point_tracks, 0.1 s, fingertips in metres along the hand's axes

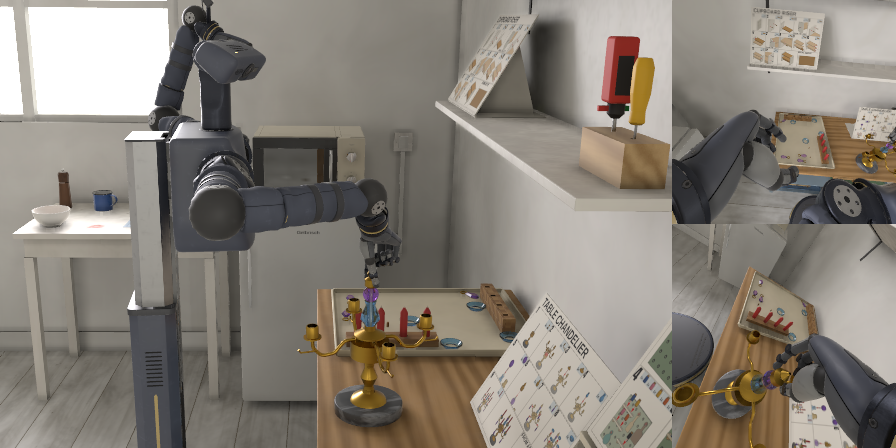R 75 113 1583, -2 97 24, 31 -23 92, 4, tips 1 34 124, 28 61 125, 7 45 69, -10 42 62, -22 41 56. L -257 -432 2124, 24 90 -37, -93 10 -36, 27, tips 15 -18 124, 15 -76 125, 6 -44 74, -10 -40 66, -21 -39 59. Base. Camera 829, 1 -96 -26
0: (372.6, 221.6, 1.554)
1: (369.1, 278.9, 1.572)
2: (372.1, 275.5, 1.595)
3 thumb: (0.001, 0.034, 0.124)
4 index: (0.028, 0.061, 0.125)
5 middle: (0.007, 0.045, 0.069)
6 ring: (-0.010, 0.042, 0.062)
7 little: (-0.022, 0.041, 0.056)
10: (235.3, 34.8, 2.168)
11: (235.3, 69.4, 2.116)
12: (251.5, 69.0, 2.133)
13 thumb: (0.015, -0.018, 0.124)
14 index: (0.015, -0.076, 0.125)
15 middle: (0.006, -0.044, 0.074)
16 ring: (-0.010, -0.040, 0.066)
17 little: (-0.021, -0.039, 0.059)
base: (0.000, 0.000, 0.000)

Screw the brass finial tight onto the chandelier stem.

0: (372.5, 221.6, 1.554)
1: (368.9, 279.0, 1.572)
2: (372.1, 275.5, 1.595)
3 thumb: (-0.002, 0.032, 0.124)
4 index: (0.031, 0.063, 0.125)
7 little: (-0.021, 0.041, 0.056)
10: (235.3, 34.8, 2.168)
11: (235.4, 69.4, 2.116)
12: (251.6, 69.0, 2.133)
14 index: (0.015, -0.075, 0.125)
16 ring: (-0.010, -0.040, 0.065)
17 little: (-0.021, -0.040, 0.059)
